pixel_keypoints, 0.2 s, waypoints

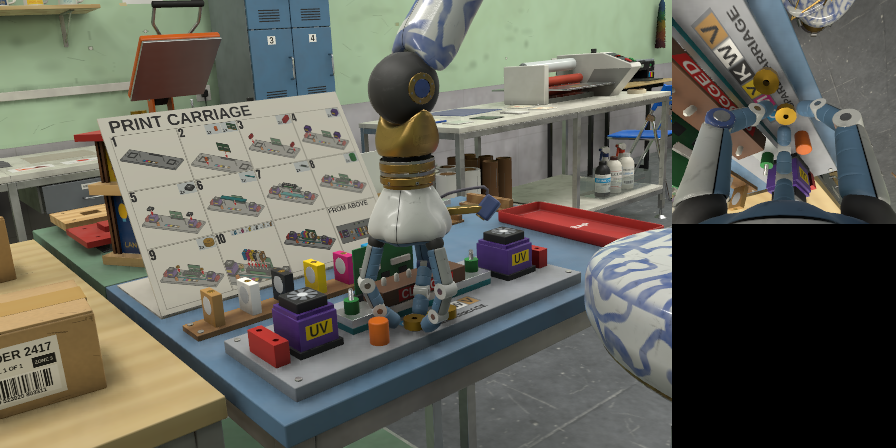R 89 101 742, 7 97 24, -40 25 -88, 31, tips 0 -22 146, 21 14 146, -20 12 147. Base. Camera 304, -8 -97 -24

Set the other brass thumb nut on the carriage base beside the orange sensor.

R568442492581586496564610489t500498500i503500500m498501500 B500500500
